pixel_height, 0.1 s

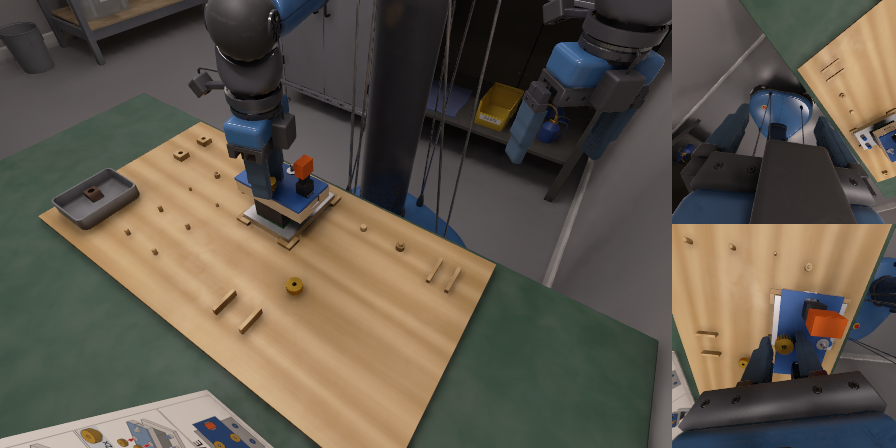R -96 373 420, 0 100 0, 30 0 95, 33. L 284 279 384, 0 100 0, -100 0 -10, 94. Base. Camera 481, 1 74 67, 100 -2 0

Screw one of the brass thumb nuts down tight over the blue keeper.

R267180107500441500500 L554147202 B500500500
